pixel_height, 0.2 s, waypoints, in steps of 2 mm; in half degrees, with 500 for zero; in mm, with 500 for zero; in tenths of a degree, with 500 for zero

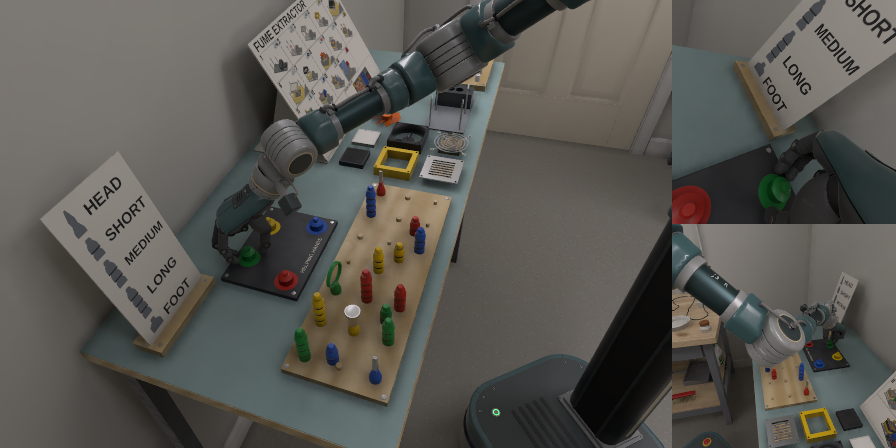R -203 641 601, 0 100 1, -97 0 -23, 36, tips 15 21 124, 24 72 125, 6 72 125, -10 41 61, -22 40 55. Base. Camera 1487, -5 69 72, 100 7 0

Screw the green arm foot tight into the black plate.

R248251424500500500501t500500500i500500500m501500500r500498503l501500504 B500500500
